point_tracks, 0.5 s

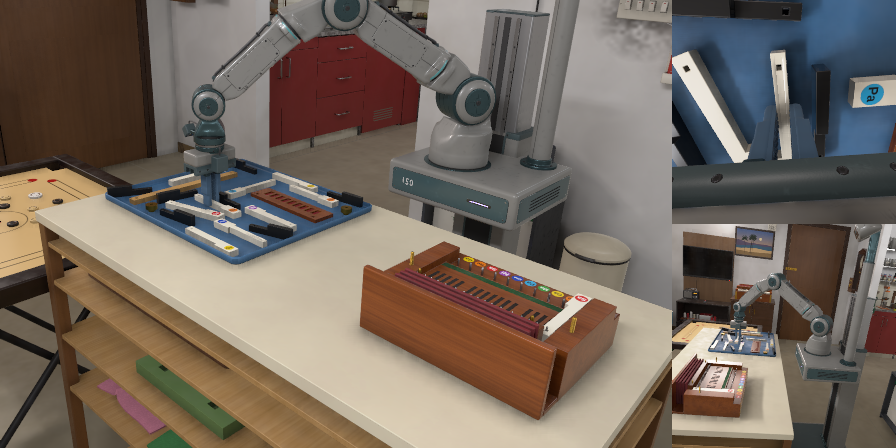R -287 -57 1444, -5 92 40, 67 -26 70, 10. Base. Camera 551, 4 -92 -39
0: (208.9, 147.9, 1.396)
1: (204.9, 199.8, 1.433)
2: (215.6, 196.7, 1.455)
base: (0.000, 0.000, 0.000)

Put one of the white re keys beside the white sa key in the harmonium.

0: (221.4, 133.4, 1.350)
1: (219.0, 186.9, 1.390)
2: (225.6, 184.8, 1.405)
